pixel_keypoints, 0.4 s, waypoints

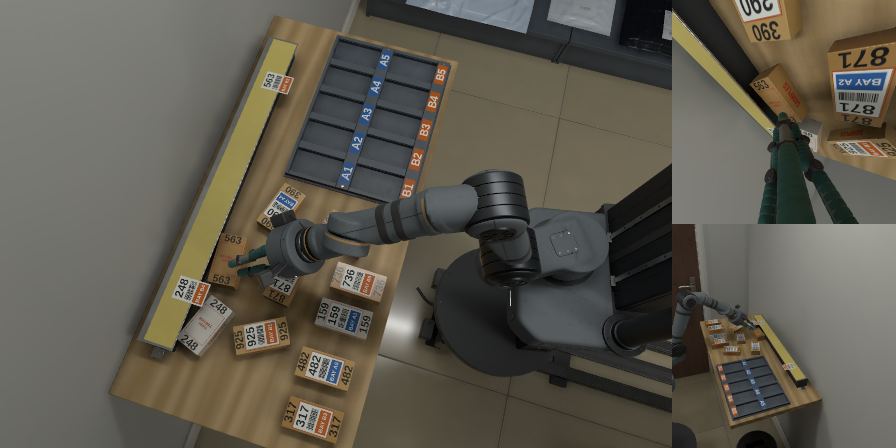R -194 83 1041, -73 22 65, 69 25 68, 16. Camera 1028, 0 -34 -94

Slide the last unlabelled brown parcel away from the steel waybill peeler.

R432526519386542514400547515
